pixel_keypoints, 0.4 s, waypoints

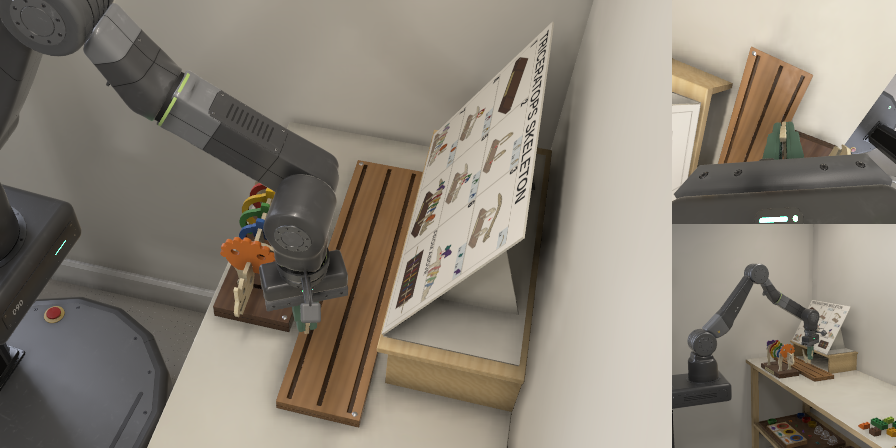R -42 137 1143, 1 65 76, -97 18 -15, 6. Camera 1072, 0 -65 -76

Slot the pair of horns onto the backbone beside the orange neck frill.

R436502477446579482436592477
